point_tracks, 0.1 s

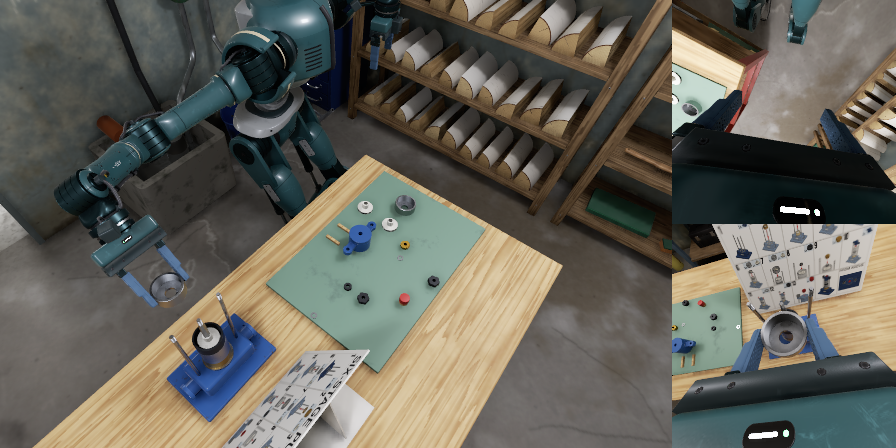R -300 112 739, 56 79 26, -63 61 -49, 57. L 132 -496 1220, -2 61 79, 41 -72 56, 110. Base. Camera 937, 2 -61 -79
0: (118.7, 233.6, 0.708)
1: (183.4, 271.7, 0.758)
2: (147.4, 301.6, 0.721)
10: (385.1, 12.2, 1.125)
11: (387.7, 42.9, 1.257)
12: (372.3, 64.7, 1.184)
base: (0.000, 0.000, 0.000)

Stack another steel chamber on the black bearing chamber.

0: (119.8, 234.4, 0.707)
1: (182.3, 274.4, 0.755)
2: (150.9, 300.5, 0.722)
10: (385.1, 12.1, 1.125)
11: (387.7, 42.9, 1.257)
12: (372.3, 64.7, 1.184)
